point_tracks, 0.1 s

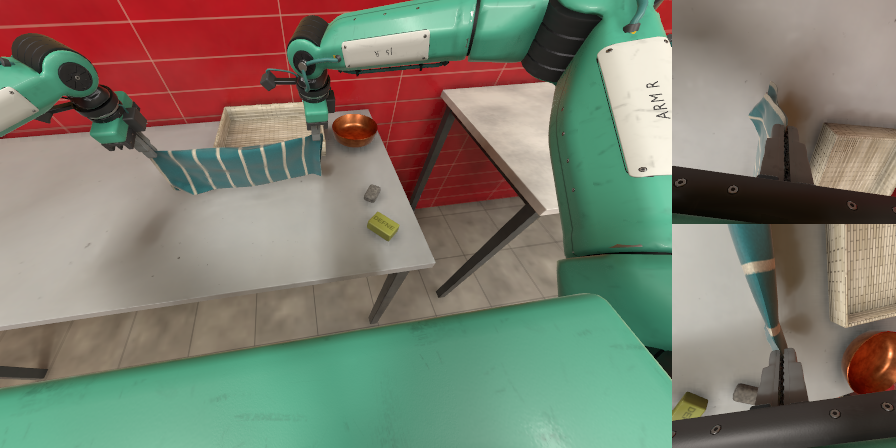R -52 -233 603, -4 36 93, -16 -92 35, 2. L -452 -177 565, -5 35 93, -16 -93 34, 2. Base. Head -9 54. Camera 549, 0 -58 -82
0: (312.7, 92.1, 0.492)
1: (315.4, 136.6, 0.599)
2: (314.3, 129.8, 0.607)
10: (105.8, 110.5, 0.453)
11: (149.5, 146.5, 0.569)
12: (148.5, 154.0, 0.561)
base: (0.000, 0.000, 0.000)
head: (-0.149, 0.951)

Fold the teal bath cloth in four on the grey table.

0: (312.7, 94.1, 0.495)
1: (315.3, 137.6, 0.603)
2: (314.4, 131.5, 0.610)
10: (111.9, 119.3, 0.467)
11: (153.4, 152.6, 0.583)
12: (152.4, 160.1, 0.575)
head: (-0.147, 0.950)
